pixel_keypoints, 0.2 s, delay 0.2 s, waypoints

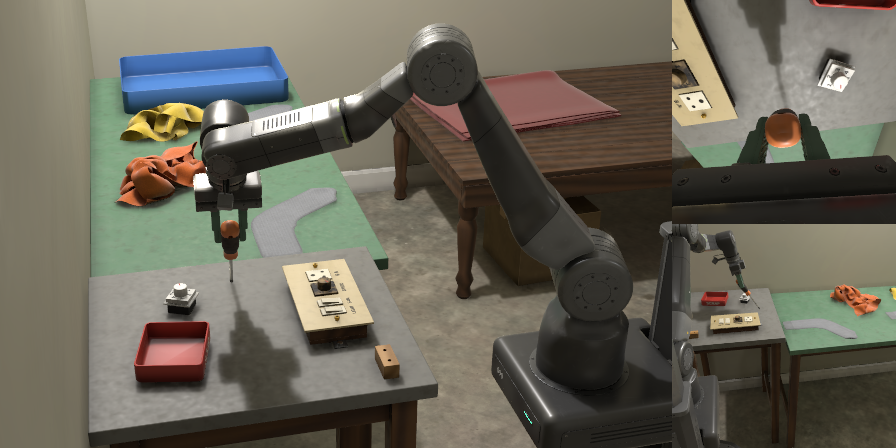R -185 17 1753, -3 76 65, -99 7 -13, 32. Base. Camera 960, -1 -89 -45

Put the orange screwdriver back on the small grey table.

R395481487412562485385565485 B500500500
